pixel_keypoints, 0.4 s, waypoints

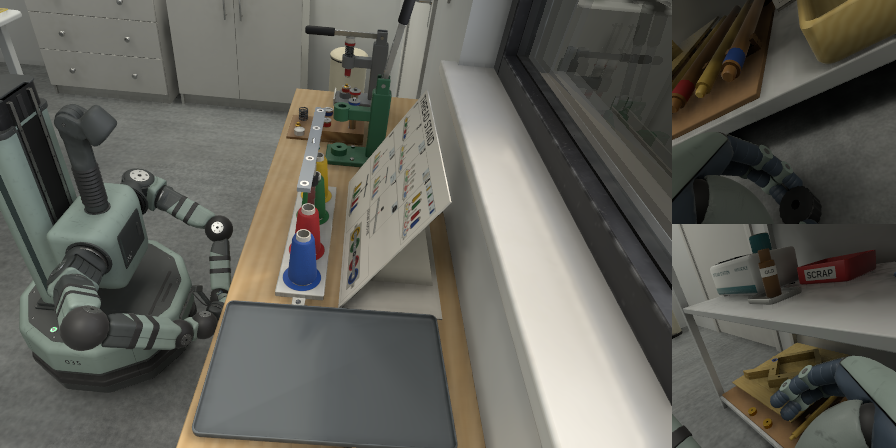R -312 198 1401, -36 -17 92, 93 -19 32, 41, tips 12 12 105, 20 66 105, 5 66 105, -9 34 56. L -287 438 1692, 3 90 42, -92 19 -34, 21, tips 13 -23 104, 20 -57 105, 5 -57 104, -8 -34 51. Base. Camera 1430, 7 -78 -62

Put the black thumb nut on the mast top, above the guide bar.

R401618500386601501403596499t500500500i500499500m500500500r500500500 L416630498415676493423673491t501489497i499506499m500506498r500500498
